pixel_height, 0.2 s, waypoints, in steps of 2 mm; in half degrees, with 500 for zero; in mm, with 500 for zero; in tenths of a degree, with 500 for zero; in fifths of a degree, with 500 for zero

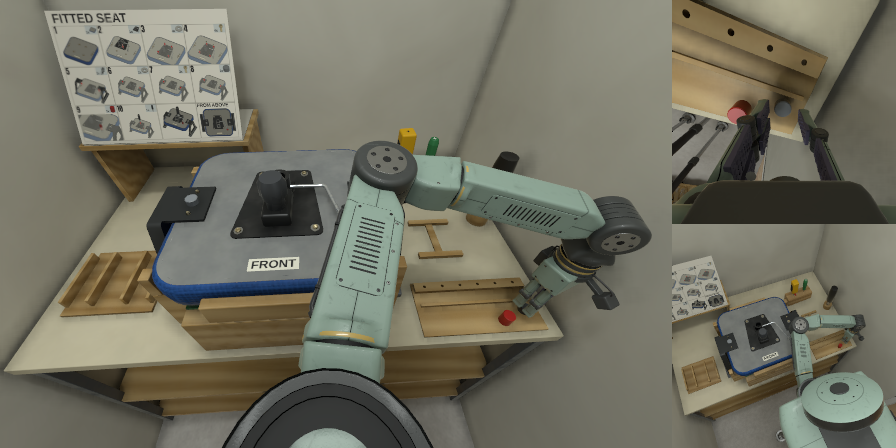R 436 555 288, 5 100 1, 92 -5 39, 37. Base. Head -4 47. Camera 1328, 0 73 68, 100 0 0

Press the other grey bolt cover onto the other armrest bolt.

R529303378500499500500 B500500500
